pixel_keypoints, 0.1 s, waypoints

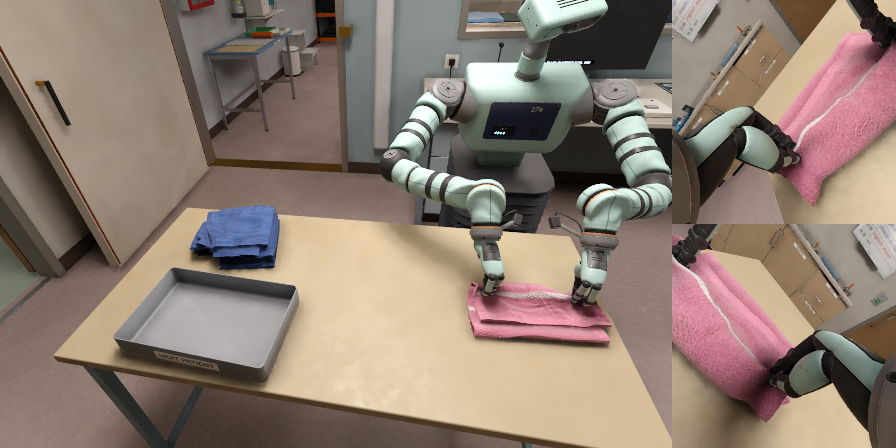R 336 147 801, 5 82 57, -9 57 -81, 0, tips 13 29 104, 19 41 105, 3 39 104. L 512 159 767, 4 82 57, 29 -56 78, 2, tips 14 -27 105, 18 -42 105, 4 -41 106. Base. Camera 653, -5 -80 -60

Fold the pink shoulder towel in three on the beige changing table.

R662531491649590493652600493t506541474i494471480m502488492 L762543492739604490741611497t506454471i495530480m501516490 B500500500
